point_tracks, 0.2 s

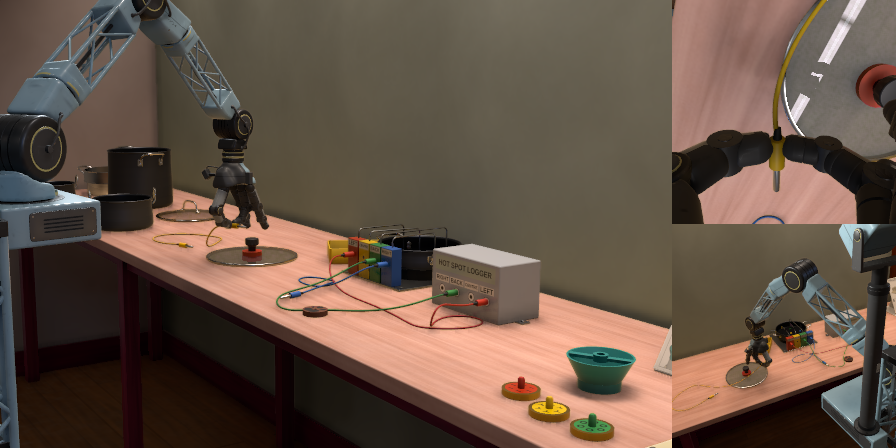R -281 7 2611, -2 99 15, 57 -11 81, 6, tips 0 -21 158, 30 95 176, 0 8 160, -30 102 174. Camera 559, 0 -99 -17
0: (231.9, 181.5, 2.594)
1: (228.5, 226.0, 2.601)
2: (234.9, 224.9, 2.622)
3: (0.000, -0.021, 0.158)
4: (0.030, 0.095, 0.176)
5: (0.000, 0.008, 0.160)
6: (-0.030, 0.102, 0.174)

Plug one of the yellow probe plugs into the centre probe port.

0: (243.3, 183.3, 2.554)
1: (240.9, 228.4, 2.560)
2: (244.9, 227.6, 2.578)
3: (0.000, -0.012, 0.153)
5: (0.000, -0.006, 0.151)
6: (-0.030, 0.108, 0.170)
